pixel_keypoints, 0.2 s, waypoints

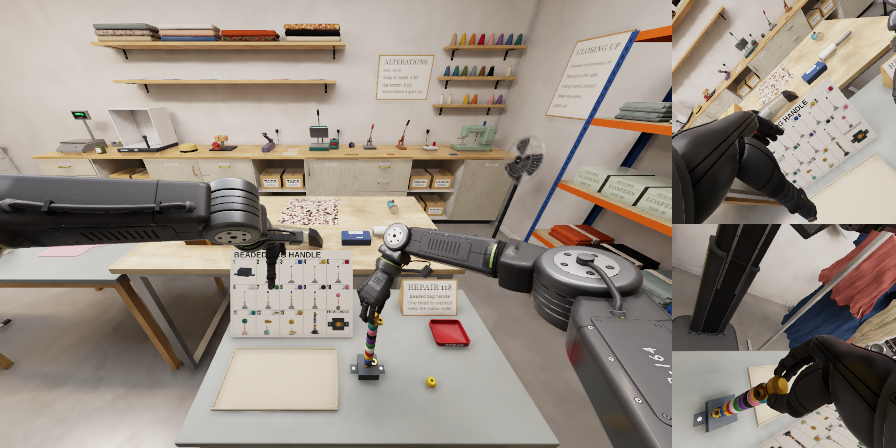R 96 227 559, 0 86 51, -72 35 -60, 21, tips 12 22 105, 20 55 106, 6 56 106, -9 36 47, -18 35 43. L -122 87 462, 0 86 51, 2 51 -86, 81, tips 13 10 103, 18 -89 104, 3 -90 105, -11 -90 102, -24 -88 86. Base. Camera 735, 0 -86 -51

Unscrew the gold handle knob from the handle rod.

R542582501546631488528637514t500499500i499502500m500501500r500500500l500500500 L431485500435588500445539500 B500500500
